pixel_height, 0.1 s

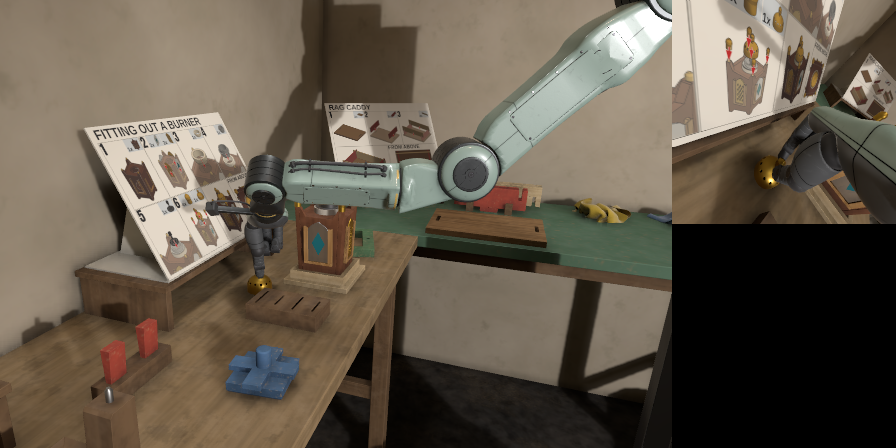R -154 400 970, -1 100 7, -11 -7 99, 1, tips 19 42 149, 21 72 150, 8 52 89, -13 48 79. Base. Camera 455, 1 30 96, 100 -2 0

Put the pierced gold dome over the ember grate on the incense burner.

R259265057500500500499t501515495i502485495m500499496r500500497 B500500500
